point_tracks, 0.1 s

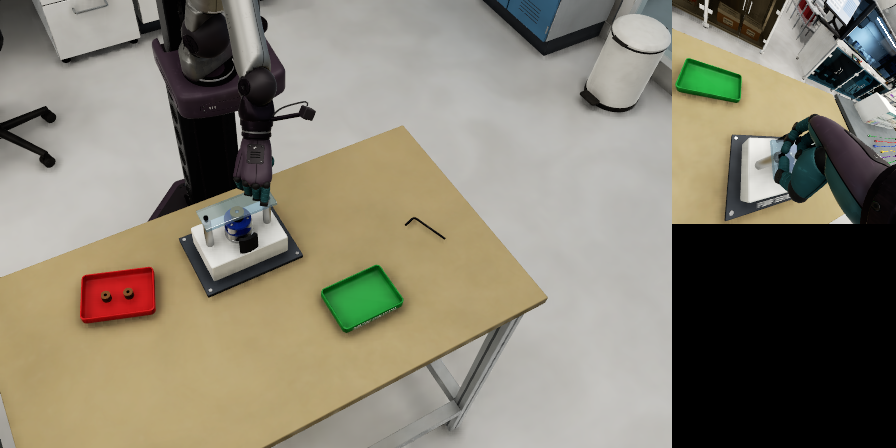R -152 -58 1409, -4 59 81, -3 81 -59, 0, tips 17 36 105, 20 55 108, 7 45 63, -10 42 56, -22 42 51. Base. Camera 1255, 5 -60 -80
0: (260.4, 158.2, 1.312)
1: (263.6, 192.2, 1.415)
2: (262.7, 199.6, 1.403)
3: (0.017, 0.036, 0.105)
4: (0.020, 0.055, 0.108)
5: (0.007, 0.045, 0.063)
6: (-0.010, 0.042, 0.056)
7: (-0.022, 0.042, 0.051)
base: (0.000, 0.000, 0.000)

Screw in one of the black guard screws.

0: (261.0, 157.5, 1.314)
1: (265.5, 192.2, 1.416)
2: (261.3, 198.9, 1.404)
3: (0.019, 0.043, 0.102)
4: (0.020, 0.046, 0.103)
6: (-0.011, 0.042, 0.057)
7: (-0.021, 0.041, 0.052)
